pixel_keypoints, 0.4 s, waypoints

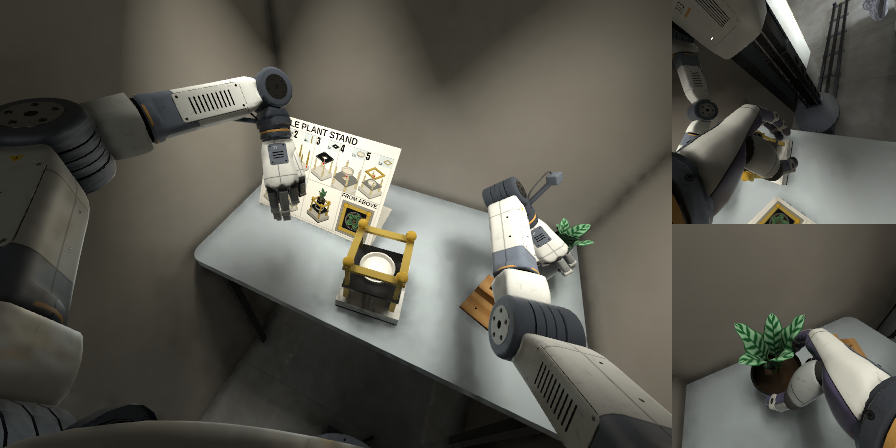R 540 75 699, 58 37 72, 33 71 -63, 75, tips 14 2 124, 24 93 125, 6 90 125, -10 40 59, -19 38 58. L -118 -38 595, 0 66 75, -23 -73 65, 36, tips 15 -22 124, 24 -72 125, 6 -72 125, -10 -40 66, -21 -39 60. Base. Camera 1498, 0 -66 -75

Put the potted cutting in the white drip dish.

R713517490700522486726560499t502524499i499489501m500489499r500500500l501500501 L435402500443458503446487496t500500500i501500500m499500500r500500500l500500500 B500500500
